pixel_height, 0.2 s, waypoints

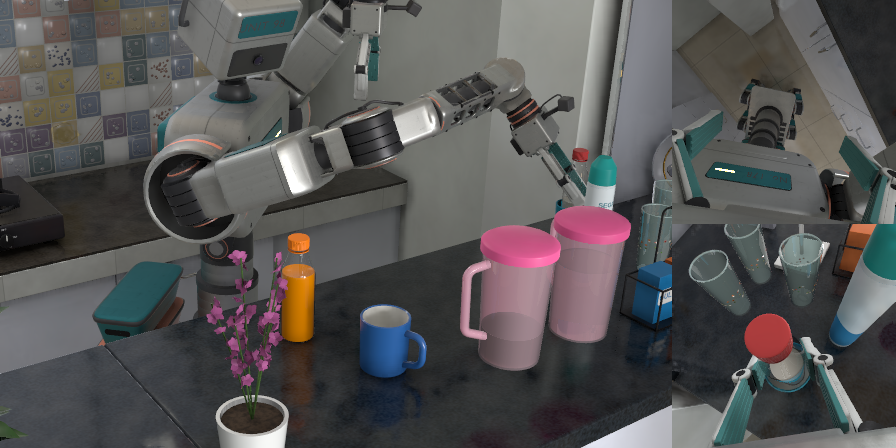R 494 676 1787, 60 77 -22, -35 0 -94, 45. L 74 512 1907, 0 100 0, -18 0 -98, 144. Camera 793, 1 39 92, 100 -3 0

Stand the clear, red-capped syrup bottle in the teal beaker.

R577192115500500500533 L366089280
